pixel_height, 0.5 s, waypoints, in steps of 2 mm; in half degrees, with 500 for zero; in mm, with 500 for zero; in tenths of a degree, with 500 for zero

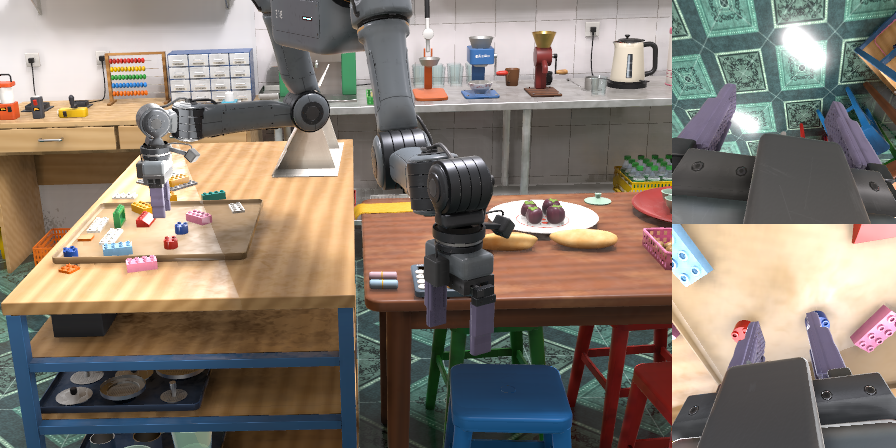R -423 601 1962, -1 100 1, 3 -1 100, 46. L 151 528 1113, 0 100 0, -46 0 89, 94. Base. Camera 1527, -1 31 95, 100 3 0

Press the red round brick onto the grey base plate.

R168222457500496500500 L457329500 B500500500
